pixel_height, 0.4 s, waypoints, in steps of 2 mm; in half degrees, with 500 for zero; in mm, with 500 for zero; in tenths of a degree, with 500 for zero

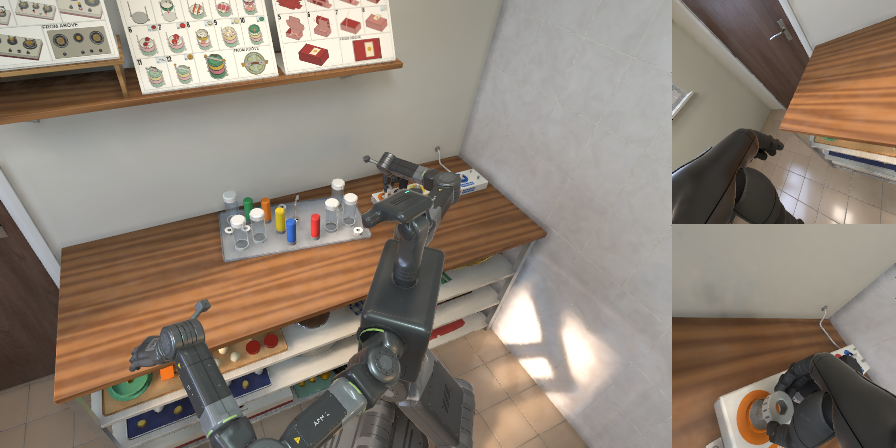R 288 1136 1503, 0 100 0, 49 0 87, 32, tips 15 22 124, 24 68 126, 6 69 125, -10 43 56, -22 42 51. L -378 954 511, 0 100 0, 95 0 -31, 96, tips 15 12 123, 21 -106 124, 4 -106 125, -13 -107 122, -28 -104 102. Base. Camera 2064, 3 68 74, 100 -4 0

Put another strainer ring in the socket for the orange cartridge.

R387186462500499499486t502518496i498490498m500492498r500500500l500500500 L164363555500500500500 B500500500
